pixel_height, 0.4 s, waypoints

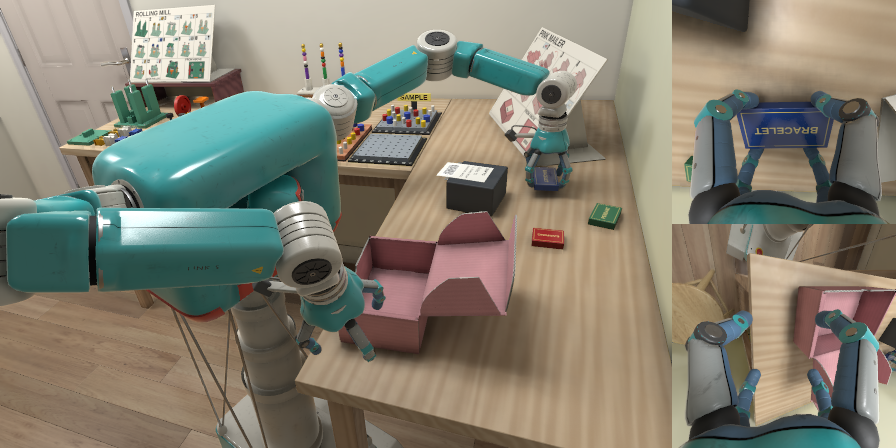R -40 473 499, 12 92 38, 85 -29 43, 89, tips 0 -52 123, 51 0 123, 0 51 123, -51 0 123. L 445 576 1057, 0 100 0, -46 0 89, 77, tips 0 46 123, 44 0 123, 0 -44 123, -43 0 123. Base. Camera 609, -6 52 85, 99 11 0

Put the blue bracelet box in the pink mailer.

R345324135500500500501t500500500i501500500m500500500r500500500 L546145117500516500485t500496500i490500498m500510499r508500499 B500500500
